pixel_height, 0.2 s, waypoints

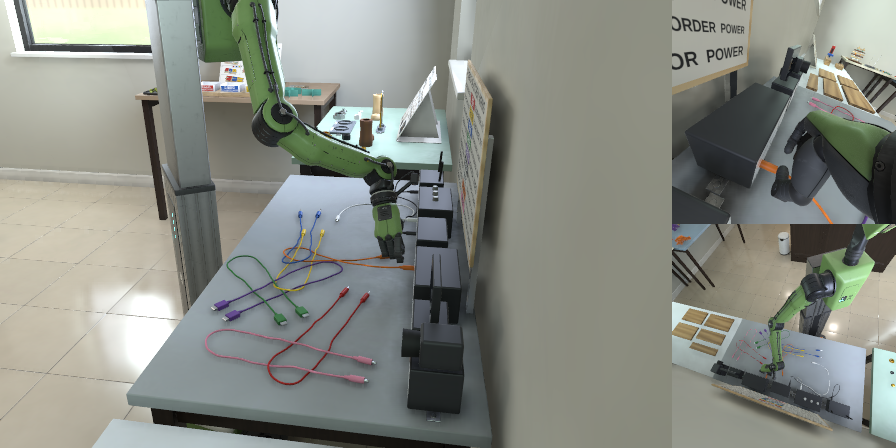R 157 598 1132, 27 96 -5, -17 -1 -99, 11, tips 17 29 106, 18 66 108, 6 43 74, -10 40 66. Base. Camera 663, 0 41 91, 100 0 0

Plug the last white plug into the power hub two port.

R391251070497478527499t500501500i499499499m500500499r500500500 B500500500
